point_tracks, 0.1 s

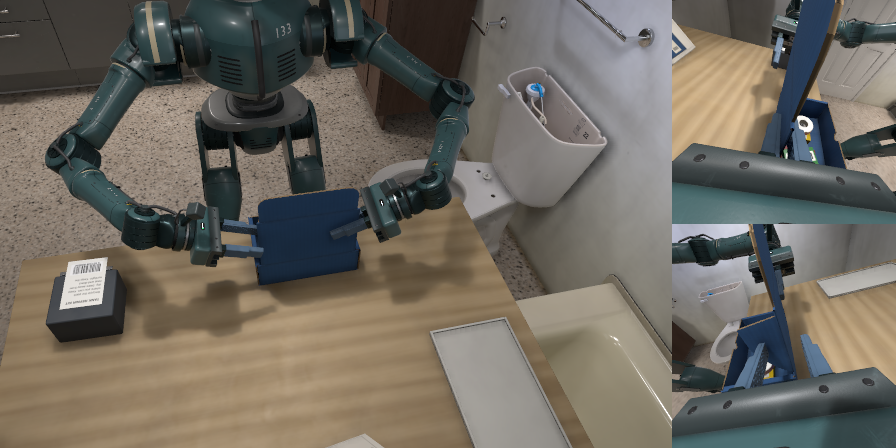R -159 33 985, 89 12 44, 21 74 -64, 47. L 0 11 1018, -92 37 14, -21 -75 63, 10. Base. Camera 924, 4 -65 -75
0: (191.2, 233.0, 0.932)
1: (251.8, 227.2, 1.006)
2: (255.6, 253.2, 0.964)
10: (390.4, 206.1, 1.001)
11: (333.4, 223.0, 1.028)
12: (336.5, 234.3, 1.009)
base: (0.000, 0.000, 0.000)

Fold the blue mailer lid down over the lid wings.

0: (209.3, 229.5, 0.940)
1: (268.3, 224.0, 1.013)
2: (272.6, 249.7, 0.971)
10: (389.0, 206.1, 1.002)
11: (332.1, 223.5, 1.027)
12: (335.0, 233.7, 1.010)
